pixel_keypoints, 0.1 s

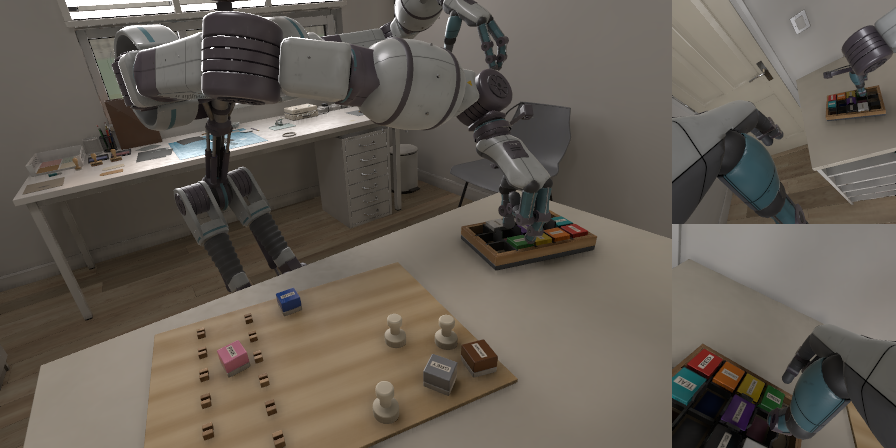R 344 4 713, 11 90 42, 19 39 -90, 26, tips 22 26 154, 22 90 155, 9 55 86. L 341 -414 982, 10 89 44, -70 -26 67, 119, tips 22 14 152, 30 -130 154, 6 -130 154. Camera 425, -10 -89 -44

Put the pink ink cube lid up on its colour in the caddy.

R673393461659482469677498459t500499500i500500500m499500506 L633181499
